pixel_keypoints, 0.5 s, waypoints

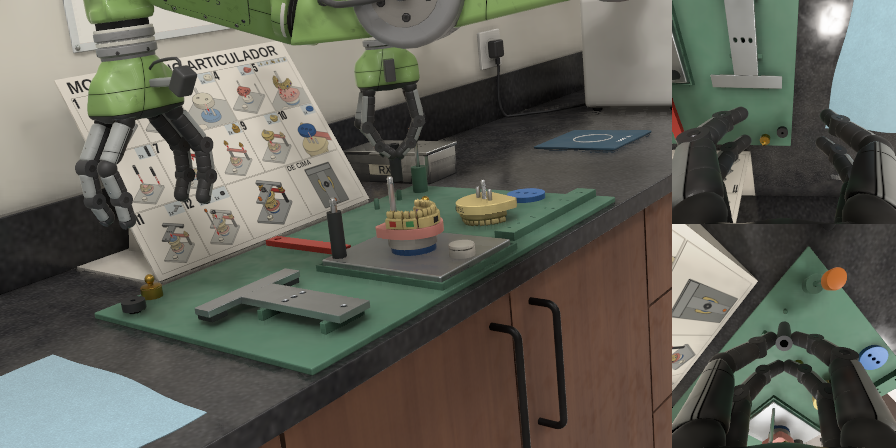R 87 -112 1313, 12 96 25, 99 -13 3, 13, tips 19 -14 147, 18 15 147, -18 5 146, -18 -7 146. L -188 -24 920, 13 96 25, -66 27 -70, 80, tips 18 48 147, 18 -48 147, -18 -48 147, -18 48 146. Base. Camera 327, -13 -96 -25

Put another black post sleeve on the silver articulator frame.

R541231406544366408559363407t500510496i500485494m500488494r500511495 L299292500278484498359446501t500499500i500500500r500500500 B501500499
